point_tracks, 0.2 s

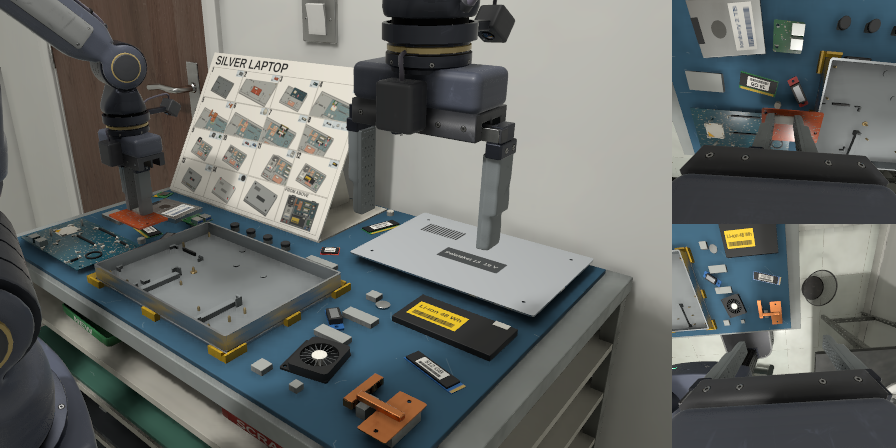R 71 -9 503, 2 92 39, 76 24 -60, 110. L -322 -32 997, 1 92 39, 75 25 -61, 27. Base. Camera 431, -2 -92 -39
0: (427.1, 63.8, 0.457)
1: (359.2, 195.9, 0.543)
2: (493.1, 232.3, 0.464)
10: (127.5, 131.5, 0.950)
11: (146.3, 206.7, 0.982)
12: (130.3, 200.1, 1.011)
base: (0.000, 0.000, 0.000)

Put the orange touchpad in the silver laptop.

0: (426.9, 63.9, 0.457)
1: (359.1, 195.9, 0.543)
2: (493.0, 232.3, 0.464)
10: (141.1, 142.8, 0.896)
11: (159.8, 221.7, 0.929)
12: (143.9, 215.0, 0.956)
